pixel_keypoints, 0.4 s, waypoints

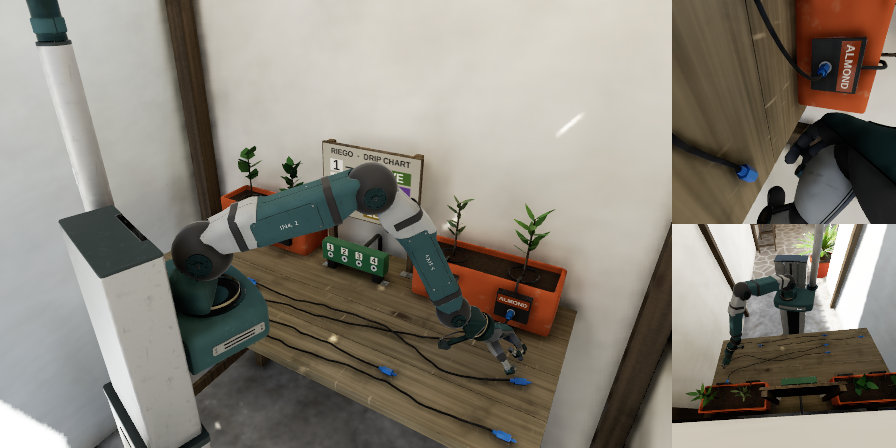R 433 335 1072, 55 82 -13, 61 -30 73, 19, tips 17 23 106, 17 71 107, 6 44 74. Base. Camera 847, -1 -89 -46

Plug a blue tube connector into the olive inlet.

R654674511681744513686733508t500500500i500500500m500500500 B500500500
